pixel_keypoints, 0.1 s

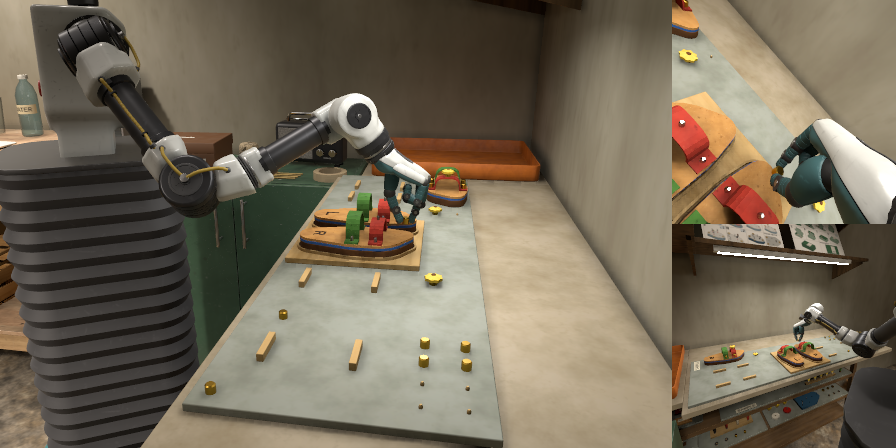R 134 -14 1065, 1 94 33, 99 -4 10, 1, tips 16 35 124, 16 58 126, 6 45 63, -10 42 56, -22 41 51. Base. Camera 429, -1 -94 -33

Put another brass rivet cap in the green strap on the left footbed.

R558374541552464541560463539t502513496i502485495m500500500r500500500l501499501 B500500500
